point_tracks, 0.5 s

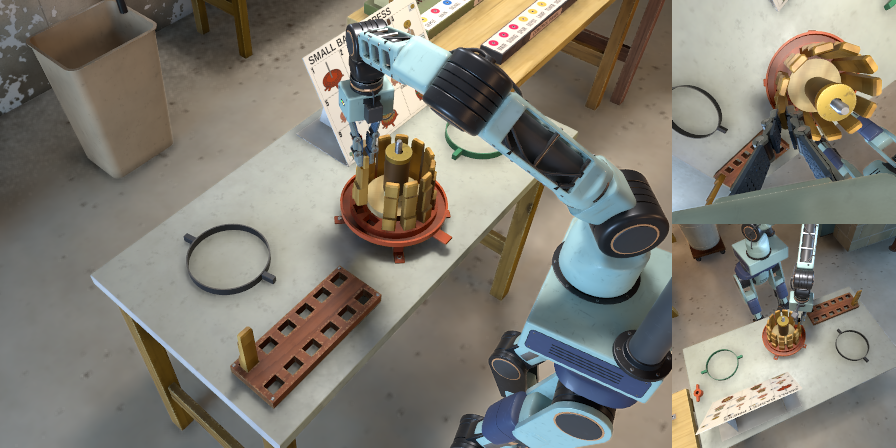R 60 -146 1372, 1 65 76, 94 -25 21, 11. Base. Camera 1176, -1 -65 -76
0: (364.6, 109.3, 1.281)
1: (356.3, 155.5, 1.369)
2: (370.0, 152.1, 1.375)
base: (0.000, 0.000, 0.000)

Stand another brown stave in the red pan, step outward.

0: (365.2, 122.2, 1.305)
1: (358.9, 166.2, 1.394)
2: (367.7, 164.1, 1.398)
